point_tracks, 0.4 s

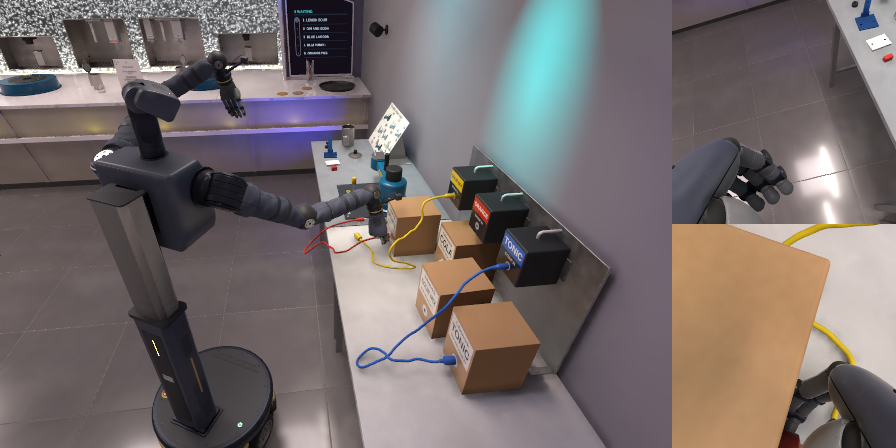R 213 49 1633, 28 41 87, 0 90 -43, 19, tips 13 30 124, 23 64 125, 8 65 126, -10 43 56, -22 42 51. L -391 -469 1592, 40 88 26, 29 15 -94, 44, tips 15 -17 124, 21 -76 126, 4 -77 125, -12 -77 121, -28 -79 109. Base. Camera 1015, 0 -83 -56
0: (379.5, 223.0, 1.529)
1: (384.2, 230.4, 1.642)
2: (384.8, 238.6, 1.625)
3: (0.013, 0.030, 0.124)
4: (0.023, 0.064, 0.125)
5: (0.008, 0.065, 0.126)
6: (-0.010, 0.043, 0.056)
7: (-0.022, 0.042, 0.051)
10: (228.5, 83.5, 1.561)
11: (242.3, 110.4, 1.562)
12: (241.4, 112.4, 1.623)
13: (0.015, -0.017, 0.124)
14: (0.021, -0.076, 0.126)
15: (0.004, -0.077, 0.125)
16: (-0.012, -0.077, 0.121)
17: (-0.028, -0.079, 0.109)
base: (0.000, 0.000, 0.000)

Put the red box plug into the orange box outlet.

0: (382.5, 222.3, 1.532)
1: (387.3, 230.9, 1.641)
2: (387.7, 236.0, 1.631)
3: (0.019, 0.066, 0.108)
4: (0.021, 0.046, 0.118)
5: (0.005, 0.045, 0.116)
7: (-0.021, 0.041, 0.051)
10: (229.4, 83.6, 1.563)
11: (243.2, 110.5, 1.564)
12: (242.2, 112.5, 1.624)
13: (0.015, -0.018, 0.124)
14: (0.021, -0.076, 0.125)
